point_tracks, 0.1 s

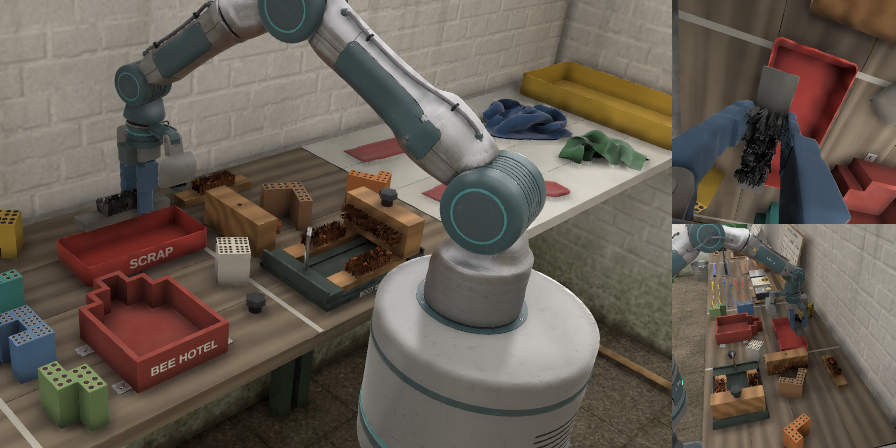R -367 -36 1552, -11 87 48, 69 41 -59, 38. Base. Camera 843, 11 -87 -48
0: (142.9, 146.8, 1.494)
1: (135.0, 198.2, 1.569)
2: (151.7, 210.3, 1.535)
base: (0.000, 0.000, 0.000)

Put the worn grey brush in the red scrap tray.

0: (152.0, 164.2, 1.486)
1: (145.6, 216.5, 1.557)
2: (159.5, 226.6, 1.528)
base: (0.000, 0.000, -0.001)
